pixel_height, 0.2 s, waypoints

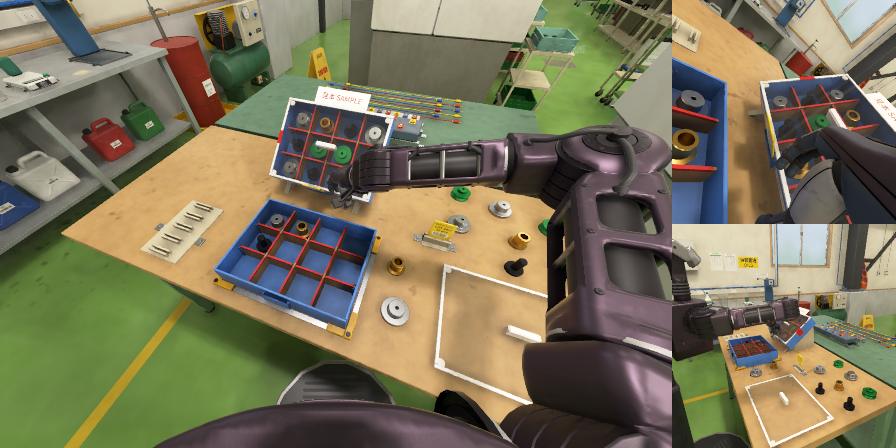R 11 408 404, -1 99 13, -50 -12 86, 44, tips 13 11 105, 20 67 105, 6 68 105, -8 34 55, -18 32 50. Base. Head 0 52. Camera 529, 0 79 62, 100 0 0

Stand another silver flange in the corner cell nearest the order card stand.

R362198115500500500501t500500500i500500500m500500500l500500500 B500500500 E500499
